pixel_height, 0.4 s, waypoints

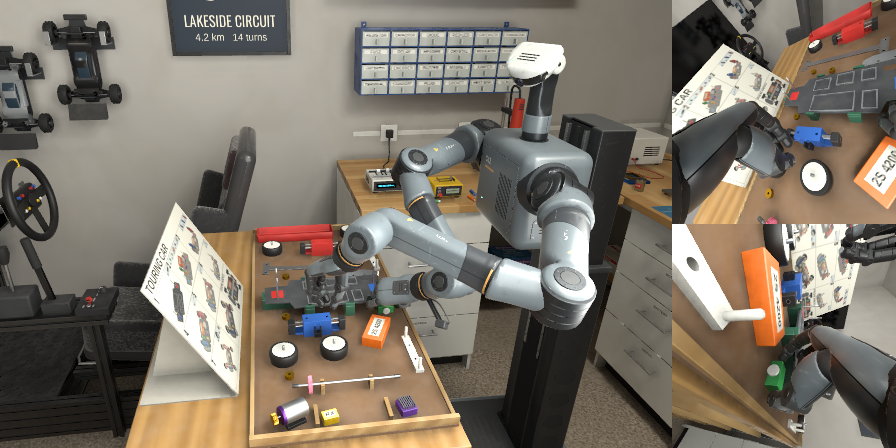R 128 706 1071, -10 71 70, -99 -11 -3, 30, tips 17 14 123, 26 78 124, 6 43 75, -13 40 67. L -12 600 922, 0 100 0, 80 0 -60, 8, tips 17 -35 123, 25 -59 124, 6 -59 124, -13 -40 67. Base. Camera 737, 0 41 91, 100 -1 0

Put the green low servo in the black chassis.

R383304027500500500495t500506500i499495500m500500500r500500500 L328300137500500500501t500501500i500500500m500500500r500500500 B500500500
